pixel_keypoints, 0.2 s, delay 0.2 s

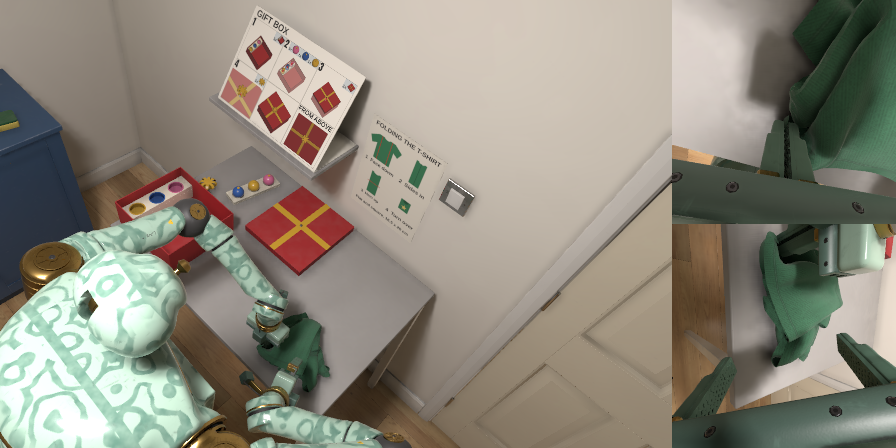R -120 403 1241, 14 1 99, 40 -92 -5, 110. L -197 332 1373, -16 62 76, 80 53 -27, 3. Base. Camera 2097, 16 -62 -77

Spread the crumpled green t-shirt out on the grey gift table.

R440760500 L429634486429667489424664485 B500500500
